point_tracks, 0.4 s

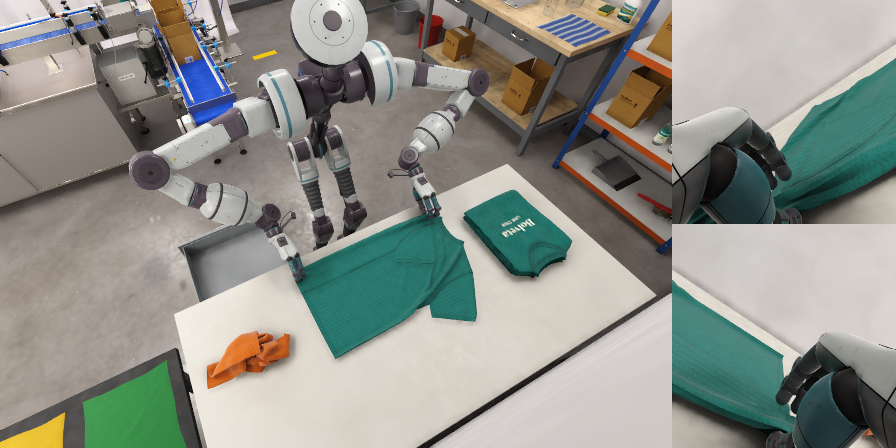R -149 192 1432, 26 86 43, 37 32 -87, 33, tips 22 34 152, 30 86 155, 6 87 154. L 394 -46 1572, 27 86 43, -36 -33 87, 33, tips 22 -33 152, 29 -87 154, 6 -87 154. Base. Camera 2094, -5 -59 -81
0: (287.2, 246.3, 1.381)
1: (295.2, 269.0, 1.455)
2: (298.9, 274.9, 1.409)
3: (0.022, 0.034, 0.152)
4: (0.030, 0.086, 0.155)
5: (0.006, 0.087, 0.154)
10: (422.0, 187.0, 1.520)
11: (423.1, 210.3, 1.595)
12: (430.2, 214.1, 1.549)
13: (0.022, -0.033, 0.152)
14: (0.029, -0.087, 0.154)
15: (0.006, -0.087, 0.154)
base: (0.000, 0.000, 0.000)

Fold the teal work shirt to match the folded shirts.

0: (287.0, 245.7, 1.382)
1: (294.6, 267.7, 1.462)
2: (299.1, 275.0, 1.405)
3: (0.021, 0.020, 0.155)
5: (0.006, 0.086, 0.154)
10: (421.5, 186.6, 1.520)
11: (421.9, 209.6, 1.601)
12: (430.5, 214.1, 1.545)
13: (0.022, -0.021, 0.154)
15: (0.006, -0.086, 0.154)
